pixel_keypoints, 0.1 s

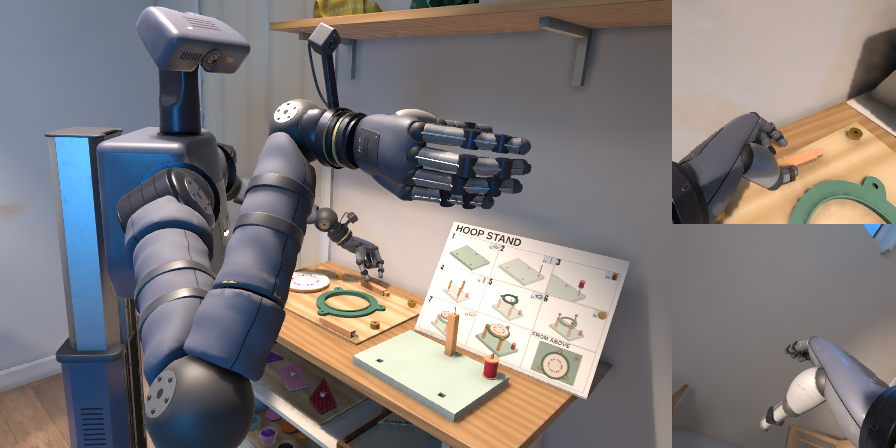R 150 -78 477, 100 5 -2, -3 33 -94, 96, tips 15 -12 123, 21 106 124, 4 106 125, -13 107 122, -28 104 102. L 114 154 1524, 28 95 -15, -79 14 -60, 19, tips 15 -23 125, 16 -71 126, 6 -43 74, -10 -40 66, -21 -39 60. Base. Camera 600, 4 -96 -26

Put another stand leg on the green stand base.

R531368499 L525519500531579499542574502t500500500i499500500m500500500r500500500l499500499 B500500500
